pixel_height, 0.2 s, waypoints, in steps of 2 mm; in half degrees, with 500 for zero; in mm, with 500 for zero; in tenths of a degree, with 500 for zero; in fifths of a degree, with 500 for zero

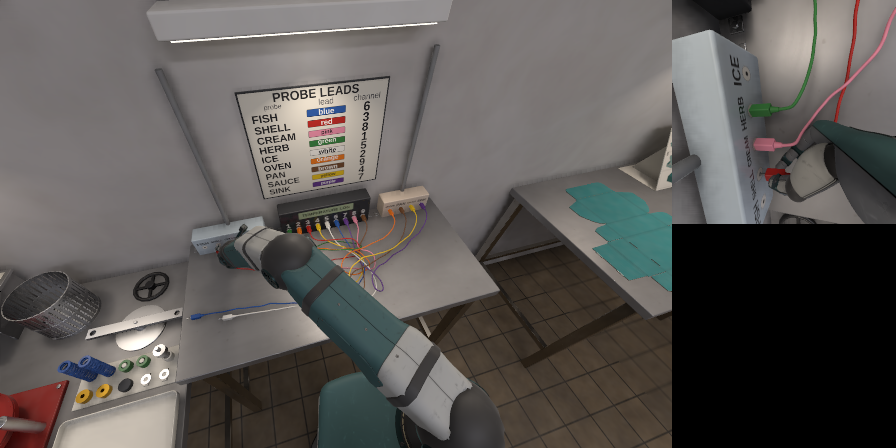R -413 770 562, -80 24 56, 26 96 -5, 1, tips 15 36 124, 16 58 125, 7 45 62. Base. Head 0 48. Camera 1661, 0 74 67, 100 0 0

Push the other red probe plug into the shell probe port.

R219250446500500500499t503527489i505474488m500499500 B500500500 E500499
